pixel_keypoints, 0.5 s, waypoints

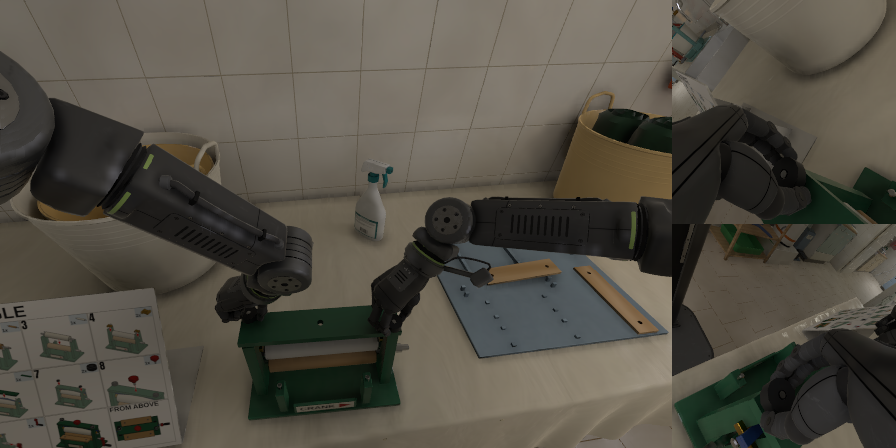R 99 170 515, 1 77 64, -87 32 -37, 23, tips 12 21 104, 20 57 106, 5 56 105, -9 34 55, -18 33 50. L -154 158 529, 0 78 63, 96 18 -22, 24, tips 14 -20 105, 20 -56 105, 5 -57 105, -9 -34 55, -18 -32 50. Base. Camera 662, 0 -77 -63

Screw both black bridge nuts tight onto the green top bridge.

R566578497562651473550642522t506513496i499491497m500493498r500500496l501500496 L399564496413643487413624505t499485496i499511497m500510497r500500497l501499496 B500500500
